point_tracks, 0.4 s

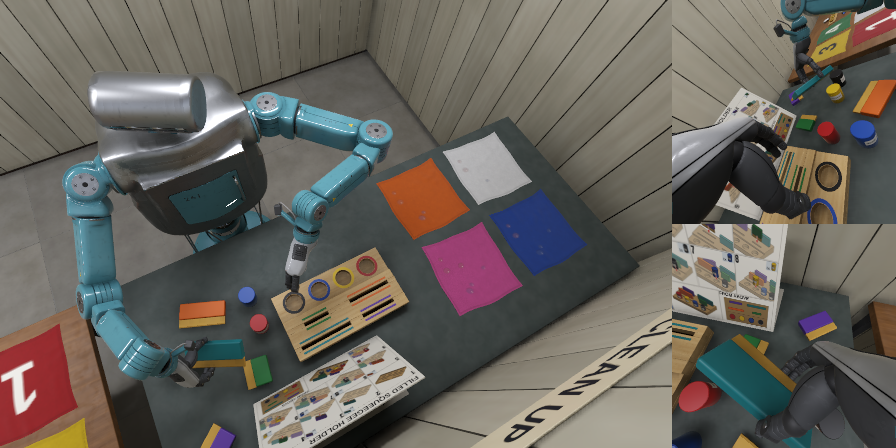R -348 355 998, 20 -18 96, 14 98 15, 68, tips 16 5 125, 21 88 126, 4 88 125. L -108 130 1022, -6 42 91, 20 -89 42, 68, tips 15 -7 124, 21 -92 126, 4 -89 125. Base. Camera 2016, 6 -42 -91
0: (178.4, 381.3, 0.882)
1: (202.3, 339.8, 0.991)
2: (208.7, 370.1, 1.004)
3: (0.016, 0.005, 0.125)
4: (0.021, 0.088, 0.126)
5: (0.004, 0.088, 0.125)
10: (293.8, 255.5, 0.914)
11: (299.6, 255.4, 1.041)
12: (291.8, 285.5, 1.004)
13: (0.015, -0.007, 0.124)
14: (0.021, -0.092, 0.126)
15: (0.004, -0.089, 0.125)
base: (0.000, 0.000, 0.000)

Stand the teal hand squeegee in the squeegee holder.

0: (181.9, 372.2, 0.901)
1: (210.3, 330.1, 0.994)
2: (214.6, 352.4, 1.020)
3: (0.016, 0.033, 0.123)
4: (0.020, 0.069, 0.124)
5: (0.004, 0.078, 0.124)
10: (283.0, 260.8, 0.894)
11: (292.3, 261.6, 1.020)
12: (279.8, 289.1, 0.987)
13: (0.015, -0.008, 0.124)
14: (0.021, -0.087, 0.126)
15: (0.004, -0.085, 0.125)
